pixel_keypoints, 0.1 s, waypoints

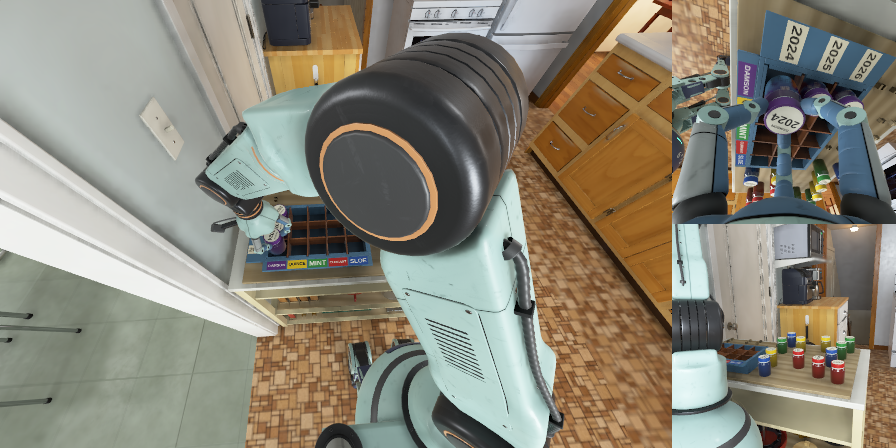R -177 33 617, 5 44 89, 19 -88 43, 41, tips 0 -28 146, 24 15 146, -25 15 146. Base. Head -4 58. Camera 684, 0 -53 -85

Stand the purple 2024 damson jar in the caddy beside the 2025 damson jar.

R421491523434532525439510514t500520491i473485486m526486487 B500500500 E500499
